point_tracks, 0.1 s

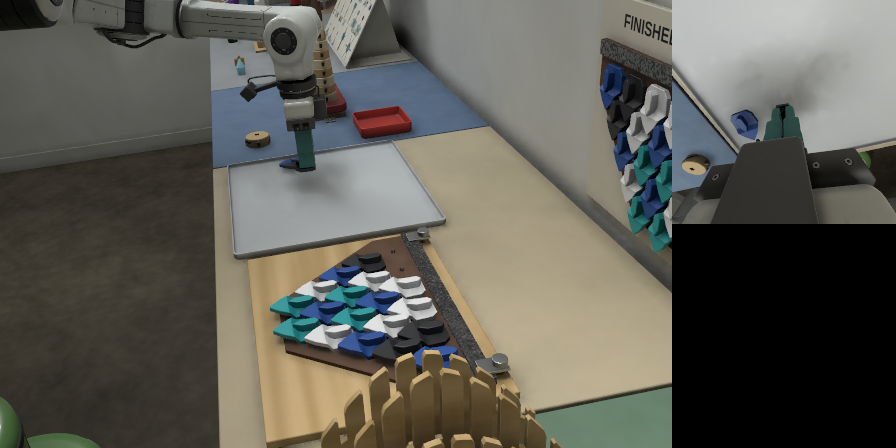R -53 -119 1232, 10 87 48, 3 48 -88, 6. Base. Camera 1334, -10 -87 -48
0: (297.4, 94.5, 1.175)
1: (306.0, 155.0, 1.244)
2: (305.8, 160.7, 1.221)
base: (0.000, 0.000, 0.000)

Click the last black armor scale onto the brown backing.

0: (306.8, 90.7, 1.121)
1: (314.9, 154.6, 1.188)
2: (315.1, 159.2, 1.171)
